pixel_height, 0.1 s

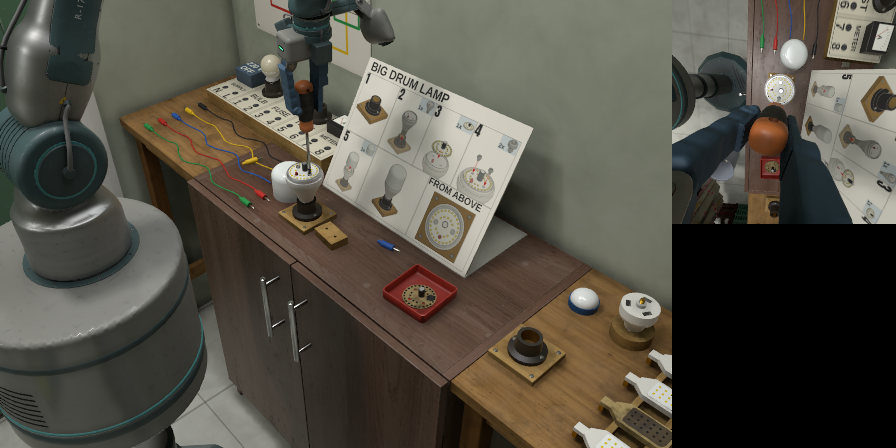R -63 586 1113, -3 100 4, 87 1 50, 31. Base. Camera 863, -2 62 79, 100 4 0

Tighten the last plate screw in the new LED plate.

R313104276499524499491 B500500500
